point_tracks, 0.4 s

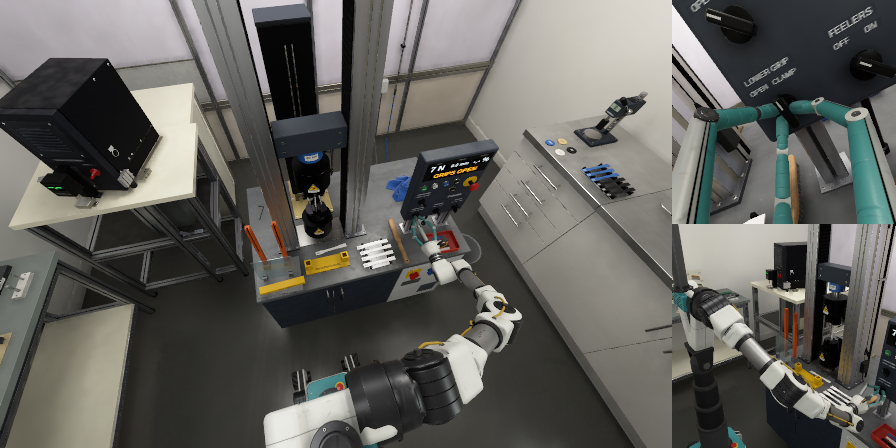R 384 -25 1291, -24 -81 53, 50 37 78, 9, tips 0 -12 198, 13 6 199, -7 1 197. Base. Head -15 57. Camera 1245, -1 -54 -84
0: (425.8, 238.8, 1.227)
1: (414.5, 216.5, 1.279)
2: (416.1, 218.8, 1.302)
3: (0.000, -0.012, 0.198)
4: (0.013, 0.006, 0.199)
5: (-0.007, 0.001, 0.197)
base: (0.000, 0.000, 0.000)
head: (-0.262, 0.994)

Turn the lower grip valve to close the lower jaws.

0: (426.5, 238.2, 1.225)
1: (417.6, 215.1, 1.277)
2: (414.4, 219.0, 1.301)
3: (0.000, -0.013, 0.198)
4: (0.010, 0.006, 0.198)
5: (-0.011, 0.006, 0.198)
head: (-0.264, 0.991)
